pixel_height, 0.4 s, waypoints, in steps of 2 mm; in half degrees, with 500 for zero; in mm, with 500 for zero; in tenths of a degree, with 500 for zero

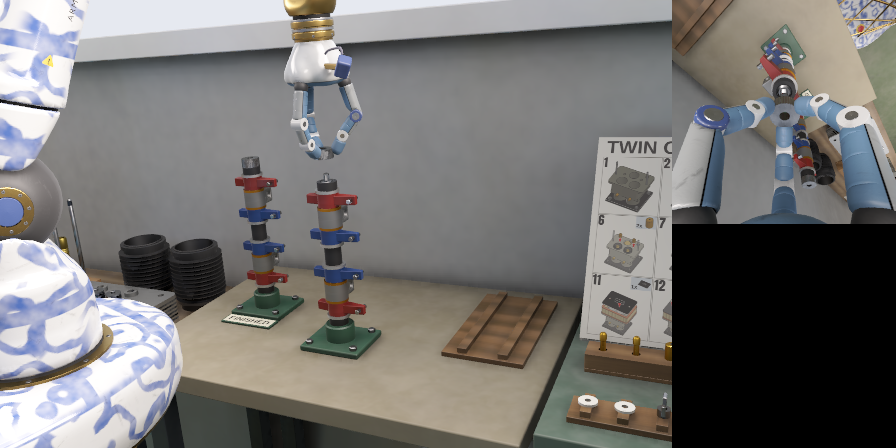R -34 174 994, 0 100 0, -100 0 9, 22, tips 0 -19 146, 17 10 146, -17 10 146. Base. Camera 1268, -2 28 96, 100 9 0

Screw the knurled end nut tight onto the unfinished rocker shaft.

R324155540500500500485t500525486i470481478m531483478 B500500500
